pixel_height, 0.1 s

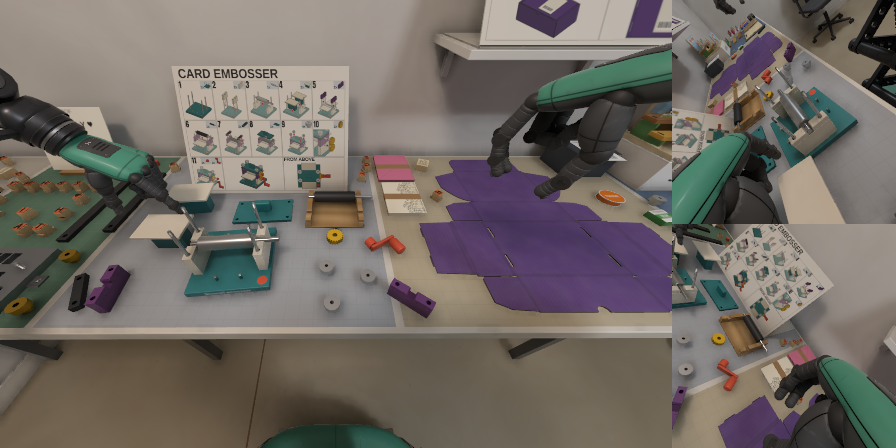R 227 156 232, 0 100 0, -49 0 87, 36, tips 15 21 124, 24 72 125, 6 72 125, -10 41 66, -21 39 60. L -355 288 316, 1 100 -1, -100 1 -2, 69, tips 15 10 123, 15 -104 124, 6 -44 74, -10 -40 66, -22 -39 60. Base. Head 0 32. Camera 389, 0 72 69, 100 0 0

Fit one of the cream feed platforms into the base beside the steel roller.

Rt500500500i500500500m500500500r500500499l500500500 L152212091500501500501t500500500i500500500m500500500r500500500l501500499 B500500500 E501500
